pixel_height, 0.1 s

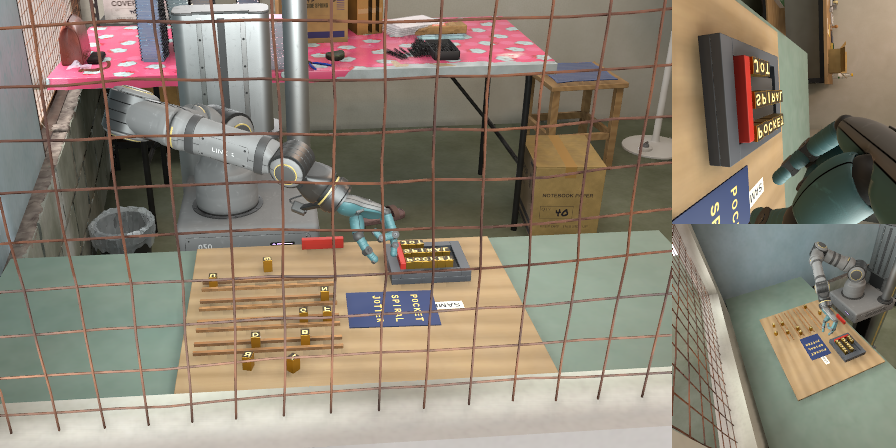R 74 663 1194, 32 80 -51, 90 -9 42, 13, tips 13 21 104, 13 57 105, 6 36 62. Base. Camera 743, 0 45 89, 100 1 0

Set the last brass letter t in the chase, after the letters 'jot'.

R372260081504538490500t500500500m500500500 B500500500
